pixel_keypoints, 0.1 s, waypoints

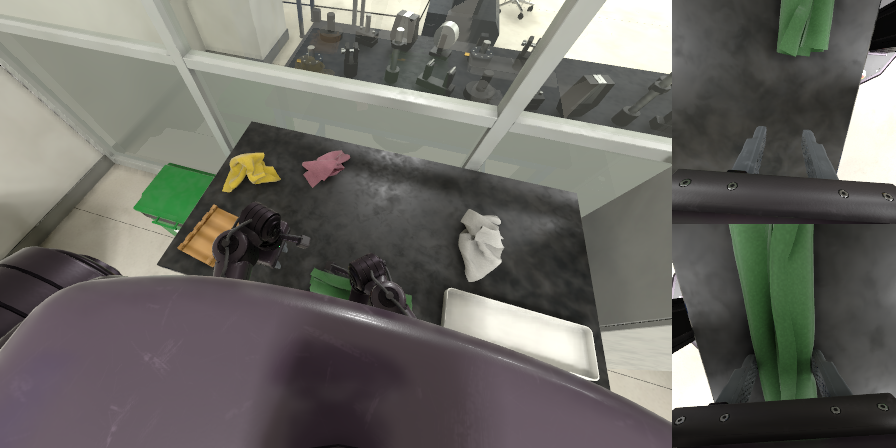R 67 202 737, 0 47 88, 28 -85 45, 59. L -157 93 712, 0 47 88, -29 85 -45, 39. Base. Head 15 62. Camera 1558, 0 -47 -88

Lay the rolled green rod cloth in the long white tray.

R526586498520619503525585496 L435521500439562501448534500 B500500500 E500498
